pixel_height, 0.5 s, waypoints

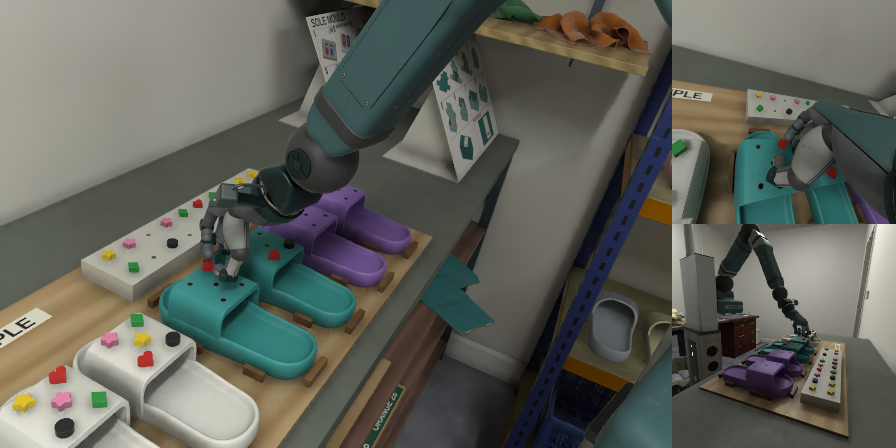R -88 433 592, -21 96 -17, -49 5 87, 14, tips 17 26 107, 17 67 108, 7 44 74. Base. Camera 518, 8 50 86, 99 -16 0

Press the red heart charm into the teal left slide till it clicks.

R213271085499500499501t500500500i500500500m500500500 B500500500
